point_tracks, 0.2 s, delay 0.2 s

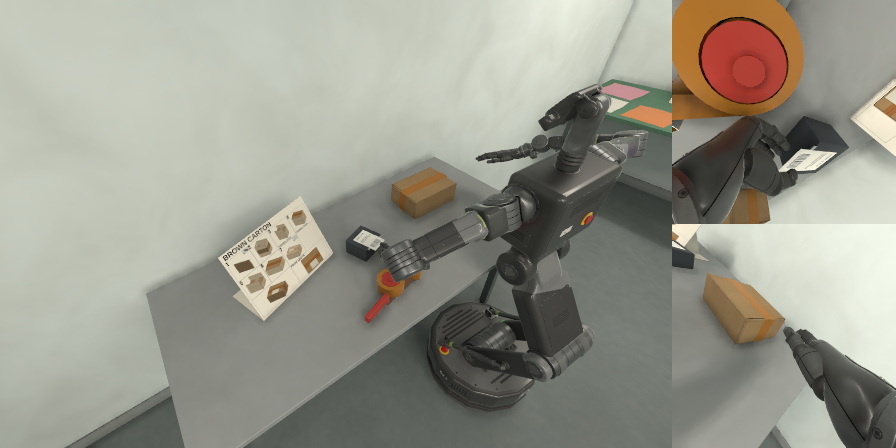R 792 -263 1606, -22 72 65, -87 -45 21, 29, tips 55 104 74, 27 143 96, 4 153 102, -18 145 97, -41 125 83. L 193 103 1345, -53 -54 66, -8 -74 -67, 29, tips 15 -25 124, 21 -69 126, 4 -69 126, -12 -69 121, -28 -72 109. Base. Camera 1876, -8 -74 -67
0: (508.3, 149.0, 1.528)
1: (499.3, 172.2, 1.601)
2: (489.8, 168.0, 1.611)
3: (0.055, 0.104, 0.074)
4: (0.027, 0.143, 0.096)
5: (0.004, 0.153, 0.102)
6: (-0.018, 0.145, 0.097)
7: (-0.041, 0.125, 0.083)
10: (400.5, 266.0, 1.266)
11: (381.6, 243.7, 1.329)
12: (381.4, 251.9, 1.362)
13: (0.015, -0.025, 0.124)
14: (0.021, -0.069, 0.126)
15: (0.004, -0.069, 0.126)
16: (-0.012, -0.069, 0.121)
17: (-0.028, -0.072, 0.109)
base: (0.000, 0.000, 0.000)

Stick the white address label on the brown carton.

0: (508.3, 149.0, 1.527)
1: (499.3, 172.2, 1.601)
2: (489.8, 168.0, 1.611)
6: (-0.018, 0.144, 0.098)
10: (395.8, 263.1, 1.289)
11: (377.4, 242.9, 1.358)
12: (377.3, 248.0, 1.378)
13: (0.016, -0.041, 0.121)
14: (0.021, -0.059, 0.123)
15: (0.004, -0.063, 0.124)
16: (-0.013, -0.066, 0.121)
17: (-0.028, -0.068, 0.109)
base: (0.000, 0.000, -0.001)
